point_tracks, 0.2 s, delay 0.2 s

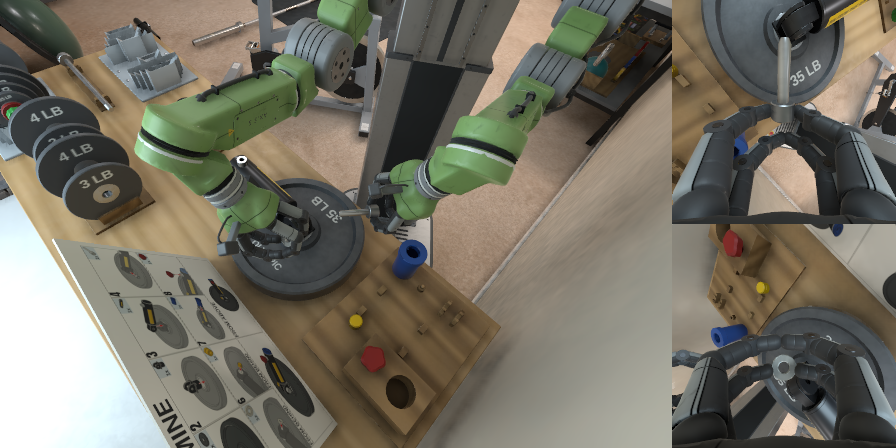R -86 43 569, 44 58 69, -90 22 38, 0, tips 18 -9 130, 18 4 130, -18 19 131, -18 -20 131. L 88 -28 611, -34 23 91, -16 -97 19, 19, tips 18 15 146, 18 -19 146, -18 -3 146, -18 6 146. Base. Camera 653, 7 -53 -84
0: (243.4, 205.4, 0.487)
1: (291.2, 246.4, 0.565)
2: (281.7, 248.6, 0.573)
3: (0.018, -0.009, 0.130)
4: (0.018, 0.004, 0.130)
5: (-0.018, 0.019, 0.131)
6: (-0.018, -0.020, 0.131)
10: (417.7, 187.2, 0.502)
11: (379.4, 198.5, 0.615)
12: (383.2, 218.1, 0.608)
13: (0.018, 0.015, 0.146)
14: (0.018, -0.019, 0.146)
15: (-0.018, -0.003, 0.146)
16: (-0.018, 0.006, 0.146)
base: (0.000, 0.000, 0.000)

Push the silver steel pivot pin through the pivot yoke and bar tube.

0: (237.6, 210.0, 0.502)
1: (283.7, 243.7, 0.590)
2: (275.1, 242.9, 0.600)
3: (0.018, -0.007, 0.130)
4: (0.018, 0.002, 0.128)
5: (-0.018, 0.016, 0.129)
6: (-0.018, -0.017, 0.130)
10: (404.7, 185.6, 0.538)
11: (365.4, 192.8, 0.645)
12: (369.5, 204.1, 0.647)
13: (0.018, -0.012, 0.131)
14: (0.018, 0.020, 0.123)
15: (-0.018, 0.035, 0.118)
16: (-0.018, -0.031, 0.119)
